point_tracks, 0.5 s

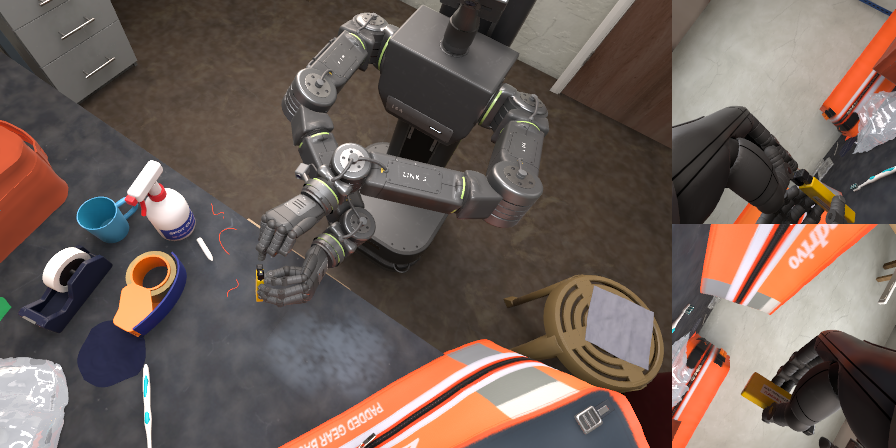R -121 112 655, -98 14 -15, 20 72 -66, 18, tips 10 16 105, 17 46 105, 4 47 105, -11 48 102, -22 45 92. L -116 51 618, -45 85 27, 50 -1 87, 0, tips 18 -37 68, 15 -38 104, 5 -37 63, -9 -34 56, -19 -32 51. Camera 819, 9 -44 -89
0: (333.2, 278.0, 0.673)
1: (262.8, 280.1, 0.668)
2: (264.6, 299.0, 0.643)
3: (0.010, 0.016, 0.105)
4: (0.017, 0.046, 0.105)
5: (0.004, 0.047, 0.105)
6: (-0.011, 0.048, 0.102)
7: (-0.022, 0.045, 0.092)
10: (294.2, 189.4, 0.586)
11: (266.4, 254.6, 0.627)
12: (258.1, 255.6, 0.610)
13: (0.018, -0.037, 0.068)
14: (0.015, -0.038, 0.104)
15: (0.005, -0.037, 0.063)
16: (-0.009, -0.034, 0.056)
17: (-0.019, -0.032, 0.051)

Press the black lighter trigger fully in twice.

0: (333.2, 278.1, 0.673)
1: (263.2, 283.8, 0.663)
2: (264.3, 295.1, 0.647)
3: (0.013, 0.050, 0.093)
4: (0.016, 0.030, 0.097)
5: (0.004, 0.039, 0.101)
6: (-0.010, 0.045, 0.101)
7: (-0.022, 0.042, 0.091)
10: (293.4, 198.9, 0.599)
11: (266.2, 262.2, 0.640)
12: (258.1, 263.4, 0.623)
13: (0.018, -0.037, 0.067)
14: (0.015, -0.039, 0.104)
15: (0.005, -0.036, 0.063)
